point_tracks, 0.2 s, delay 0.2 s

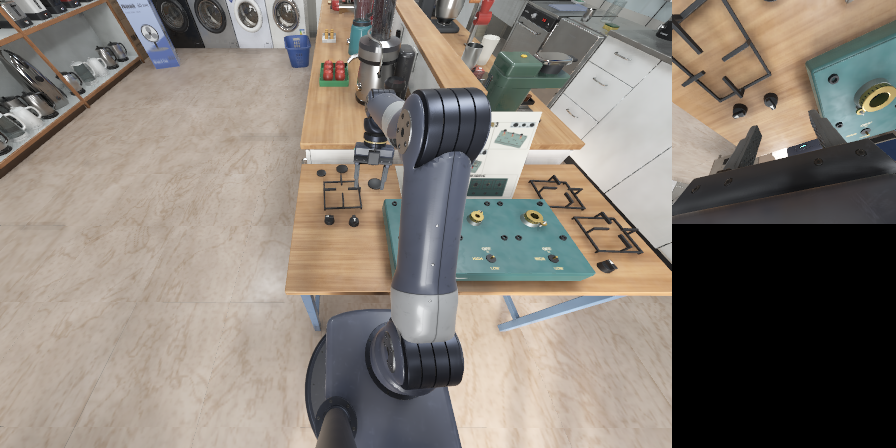R 105 -126 708, -5 82 56, 99 11 -7, 70. Base. Head 0 55. Camera 655, 0 -57 -82
0: (373.7, 144.3, 0.640)
1: (353.9, 181.7, 0.711)
2: (382.4, 184.5, 0.705)
base: (0.000, 0.000, 0.000)
head: (-0.002, 0.959)

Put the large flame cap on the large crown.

0: (380.3, 137.3, 0.697)
1: (361.2, 169.1, 0.789)
2: (388.5, 170.0, 0.786)
head: (-0.001, 0.957)
